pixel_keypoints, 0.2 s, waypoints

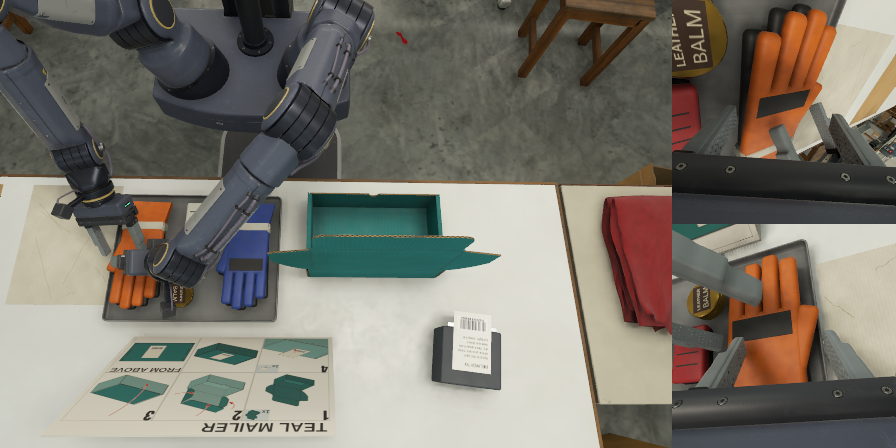R -460 54 912, 13 85 51, -98 4 19, 80. L -406 78 886, -64 5 76, -77 -5 -64, 96. Base. Camera 1741, 3 -31 -95

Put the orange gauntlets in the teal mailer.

R268463500 L323556500 B500500500
